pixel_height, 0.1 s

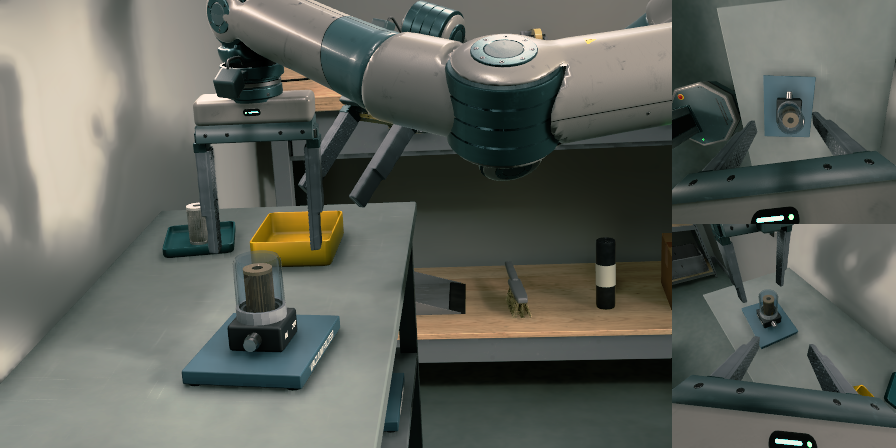R -26 360 1384, -55 68 -48, -65 1 76, 90. L -106 371 1219, -1 100 1, -100 -1 7, 104. Camera 520, -2 28 96, 100 7 0

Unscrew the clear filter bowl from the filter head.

R334188160500500500500 L259239145499529499500
